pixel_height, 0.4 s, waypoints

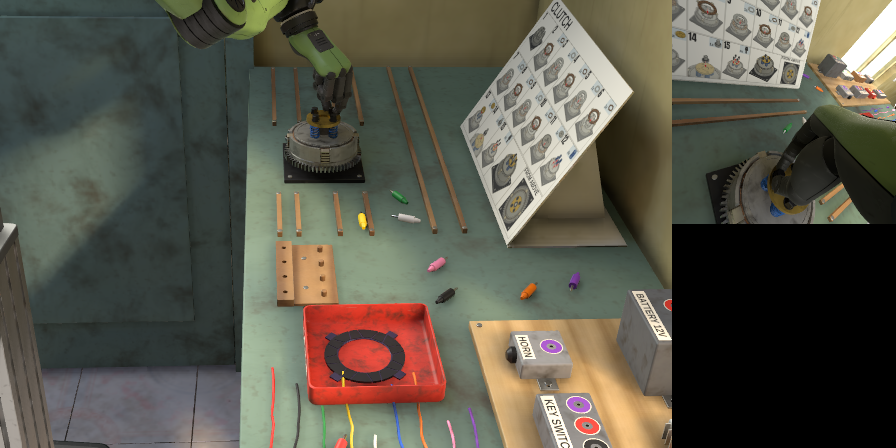R 13 708 1531, 3 100 2, 71 -1 -71, 0, tips 15 37 123, 17 58 125, 6 45 63, -10 43 56. Base. Camera 814, 2 53 85, 100 -3 0

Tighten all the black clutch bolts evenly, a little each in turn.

R331105106507552488500t503513496i502486495m500500500r500500500 B500500500
